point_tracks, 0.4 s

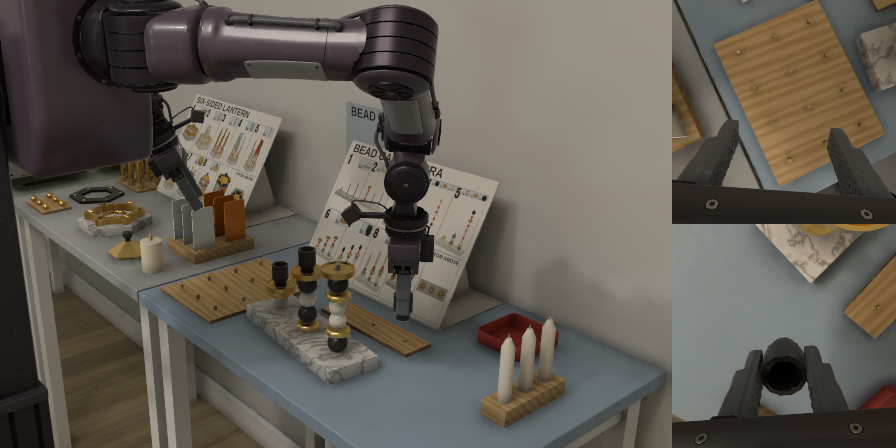R 108 126 1302, 0 94 35, 13 -34 93, 31. L -285 -53 1646, 44 82 37, 16 33 -93, 70. Base. Camera 709, 0 -94 -34
0: (404.6, 231.3, 1.261)
1: (401.5, 308.1, 1.278)
2: (403.2, 294.3, 1.326)
10: (164.4, 146.5, 1.602)
11: (194.9, 203.8, 1.604)
12: (194.8, 190.3, 1.688)
base: (0.000, 0.000, 0.000)

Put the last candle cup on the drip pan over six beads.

0: (393.7, 211.7, 1.260)
1: (394.3, 287.7, 1.281)
2: (388.4, 276.8, 1.321)
10: (164.6, 146.5, 1.602)
11: (195.1, 203.8, 1.605)
12: (195.0, 190.4, 1.688)
